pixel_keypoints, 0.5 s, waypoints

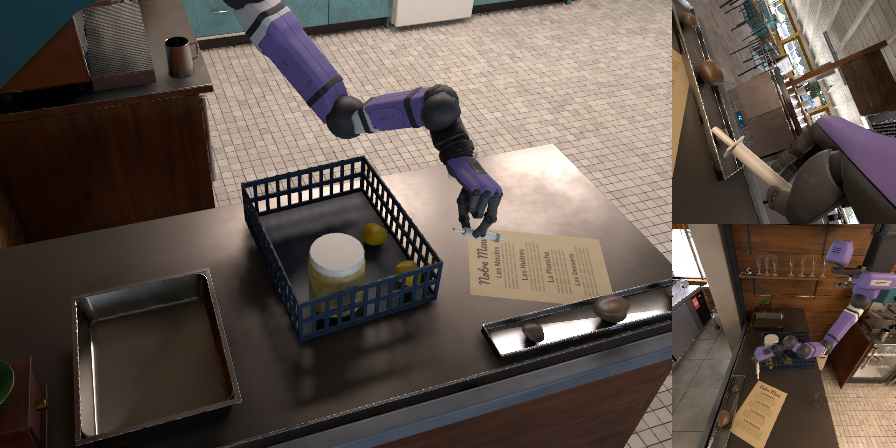R 264 10 1227, -14 97 19, 69 23 -68, 11, tips 15 31 121, 24 58 122, 7 56 123, -8 28 65, -17 31 57. Base. Camera 1008, 1 -74 -67

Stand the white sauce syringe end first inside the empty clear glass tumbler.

R658314611654400575664398587t501512496i499496499m499493497r500500500l501499501 B500500500
